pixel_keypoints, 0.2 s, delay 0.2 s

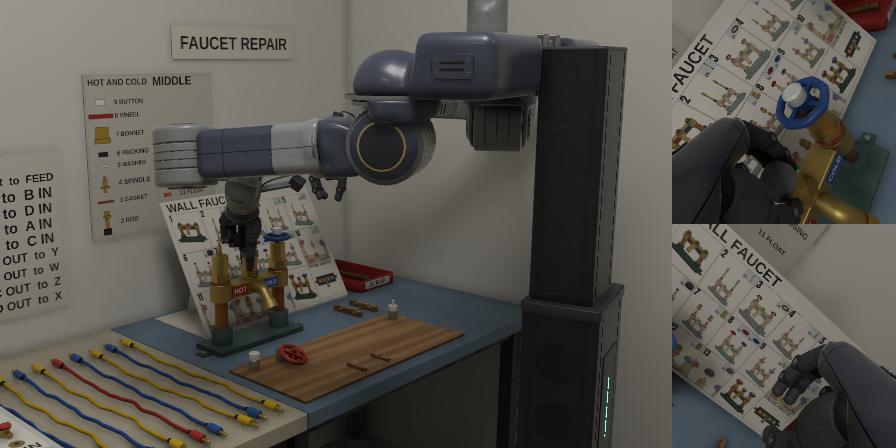R -14 -65 1732, 0 98 20, -78 -13 61, 28, tips 15 25 124, 23 68 125, 6 68 125, -10 40 66, -21 39 59. L -173 75 1590, 0 98 20, 20 19 -96, 23, tips 15 -29 124, 24 -67 125, 6 -66 125, -10 -41 64, -21 -39 58. Base. Camera 1380, 0 -98 -20

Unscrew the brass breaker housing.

R493372500t500500500i500500500r500500499l500500499 L412466500418555508408553493t503481494i498513497m499512495r500500496l501500496 B500500500
